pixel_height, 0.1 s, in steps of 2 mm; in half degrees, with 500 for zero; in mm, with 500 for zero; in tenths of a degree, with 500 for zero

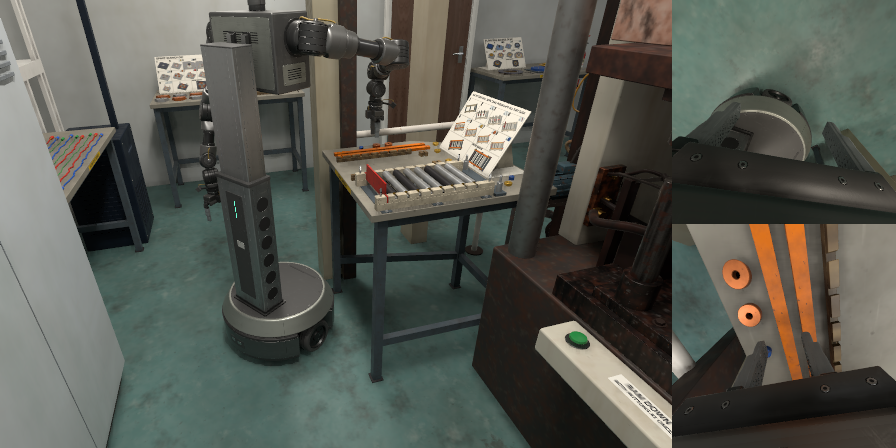R 174 598 1996, 0 100 -1, 26 -1 -96, 46. L -632 987 1938, 0 100 0, 49 0 87, 110. Base. Camera 1549, -1 48 88, 100 2 0

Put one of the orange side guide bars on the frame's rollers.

R379141453502500500492 L217213281 B500500500
